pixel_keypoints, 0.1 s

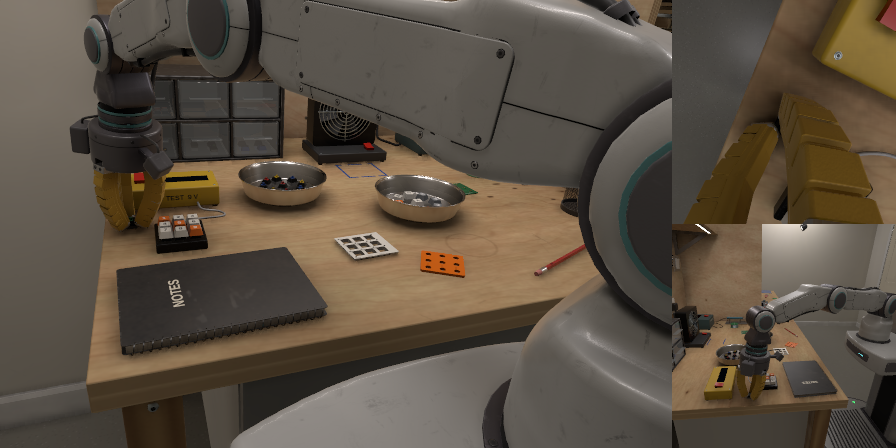R -294 -4 696, -17 85 50, 48 -37 79, 11. Camera 316, 7 -91 -42

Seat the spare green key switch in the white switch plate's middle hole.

R292365492289488495303478490
